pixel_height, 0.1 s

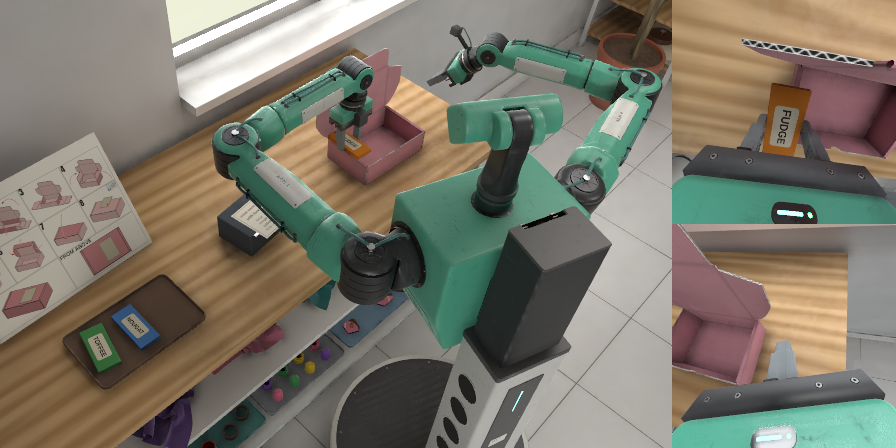R 333 1137 1599, -62 72 30, 44 0 90, 0. L 94 1171 1366, 0 100 0, 72 1 70, 49. Base. Camera 1293, 4 74 67, 100 -5 0

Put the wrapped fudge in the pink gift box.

R431080157500500500501 L364130118501500500490
